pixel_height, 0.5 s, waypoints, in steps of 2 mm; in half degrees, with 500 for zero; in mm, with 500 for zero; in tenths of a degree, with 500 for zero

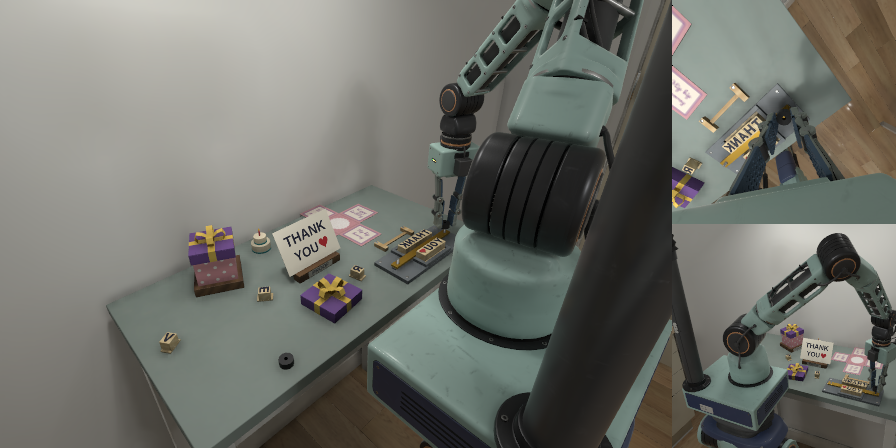R 252 476 819, 0 100 -1, 96 1 27, 24. Base. Camera 1358, -1 51 86, 100 3 0

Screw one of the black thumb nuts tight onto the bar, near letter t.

R445217440500500500476
